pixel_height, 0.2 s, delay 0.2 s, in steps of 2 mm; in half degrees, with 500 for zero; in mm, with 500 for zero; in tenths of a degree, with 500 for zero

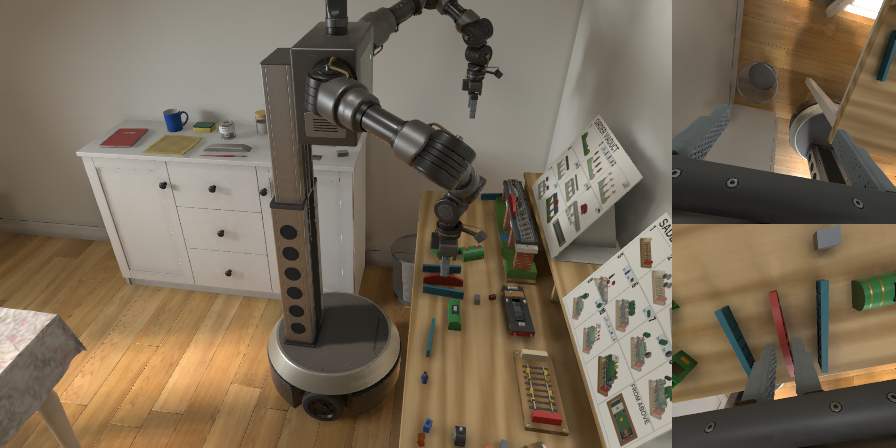R 281 858 1080, 0 100 0, -18 0 -98, 18. L 501 656 1800, 0 100 0, -19 0 -98, 110. Base. Camera 1716, -2 54 84, 100 3 0

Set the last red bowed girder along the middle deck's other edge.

R443276414500500500500 L471109530 B500500500
